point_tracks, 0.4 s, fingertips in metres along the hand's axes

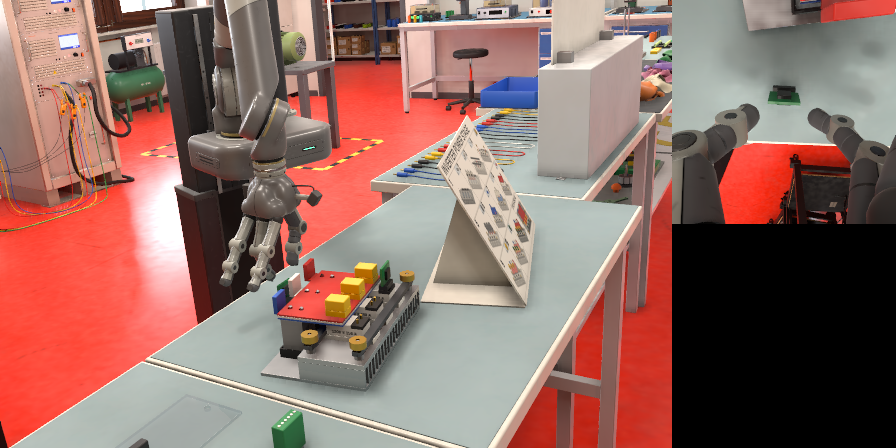R -106 74 1383, 8 94 33, -52 33 -79, 50, tips 0 -38 176, 30 123 159, 0 35 178, -30 124 157. Base. Camera 606, -8 -94 -34
0: (272.8, 202.0, 1.343)
1: (290.1, 255.0, 1.411)
2: (268.9, 268.4, 1.356)
3 thumb: (0.000, -0.038, 0.176)
4 index: (0.030, 0.123, 0.159)
5 middle: (0.000, 0.035, 0.178)
6 ring: (-0.030, 0.124, 0.157)
base: (0.000, 0.000, 0.000)

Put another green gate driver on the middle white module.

0: (273.7, 214.0, 1.349)
1: (291.1, 266.1, 1.417)
2: (270.5, 279.8, 1.363)
3 thumb: (0.000, -0.037, 0.176)
4 index: (0.030, 0.125, 0.156)
6 ring: (-0.030, 0.125, 0.156)
